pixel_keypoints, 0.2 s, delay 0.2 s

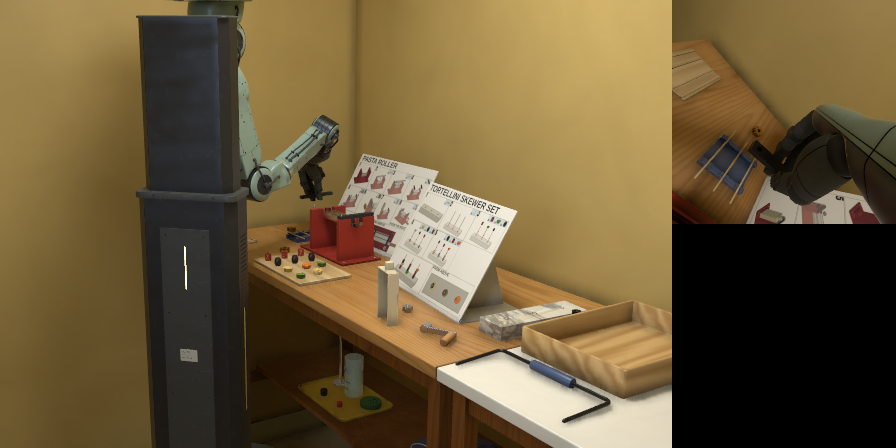R -67 -101 2716, 21 91 35, -54 -19 82, 10, tips 19 42 148, 31 70 150, 9 71 150, -13 51 67. Base. Camera 1523, 1 -97 -23

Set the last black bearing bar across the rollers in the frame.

R480394467489448468485446466t505536483i496481492m498482491r500500500 B500500500
